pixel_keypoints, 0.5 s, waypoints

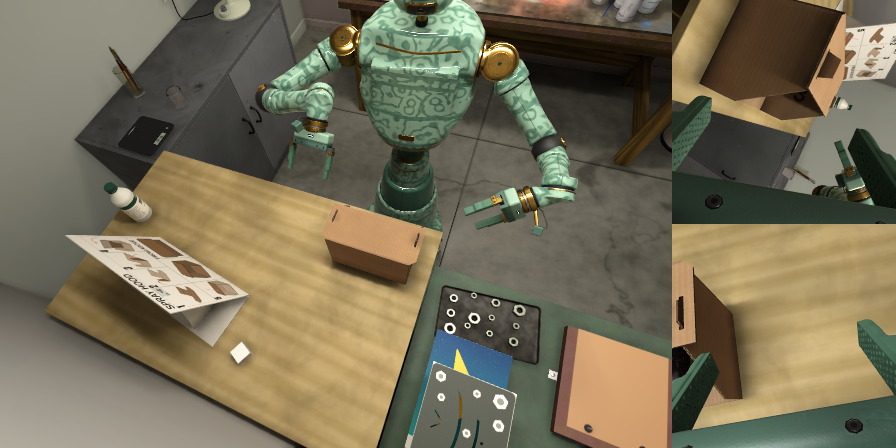R -86 -167 1090, -19 91 37, -91 -30 28, 110. L 385 -16 982, -82 34 46, -56 -32 -76, 108. Base. Camera 1114, -12 -46 -88

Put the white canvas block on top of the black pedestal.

R467352485479419486442403486 L682466500630478500642501500 B500500500
